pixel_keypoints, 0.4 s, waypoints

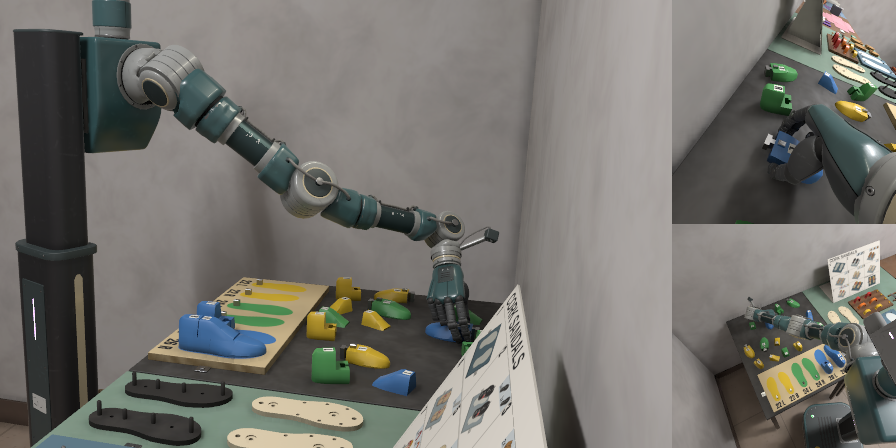R 264 220 1362, 25 96 11, -32 19 -93, 50, tips 15 12 125, 23 76 125, 6 79 125, -10 40 65, -21 39 59. Base. Camera 511, 4 -98 -21

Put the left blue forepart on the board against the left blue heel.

R614562497629638492625652503t502531493i499485497m500484496r500500496l501501496
